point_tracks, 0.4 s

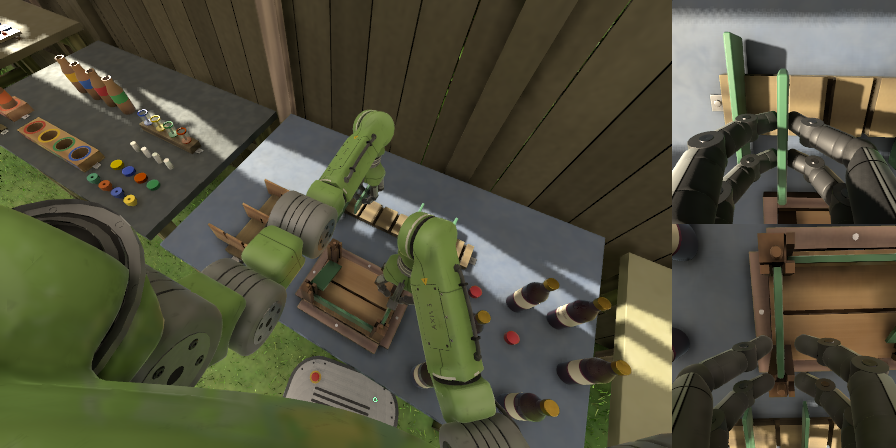R 145 155 679, -1 52 86, -87 -42 25, 17, tips 19 -17 146, 18 17 147, -18 17 146, -18 -17 146. L 87 -89 876, 0 52 85, 86 43 -26, 2, tips 19 7 146, 18 -10 146, -18 -10 146, -18 8 146. Base. Camera 794, 0 -52 -85
0: (407.9, 269.4, 0.576)
1: (403.8, 292.5, 0.674)
2: (389.1, 284.9, 0.684)
3: (0.019, -0.017, 0.146)
4: (0.018, 0.017, 0.147)
5: (-0.018, 0.017, 0.146)
6: (-0.018, -0.017, 0.146)
10: (367.1, 167.1, 0.773)
11: (366.6, 195.4, 0.873)
12: (360.3, 192.6, 0.879)
13: (0.019, 0.007, 0.146)
14: (0.018, -0.010, 0.146)
15: (-0.018, -0.010, 0.146)
16: (-0.018, 0.008, 0.146)
base: (0.000, 0.000, 0.000)

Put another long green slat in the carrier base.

0: (417.4, 226.5, 0.620)
1: (412.5, 254.1, 0.718)
2: (398.7, 247.4, 0.728)
3: (0.019, -0.016, 0.146)
10: (347.1, 172.6, 0.702)
11: (348.8, 202.8, 0.802)
12: (342.5, 199.9, 0.807)
13: (0.019, -0.014, 0.134)
14: (0.018, 0.021, 0.127)
15: (-0.018, 0.021, 0.127)
16: (-0.018, -0.024, 0.126)
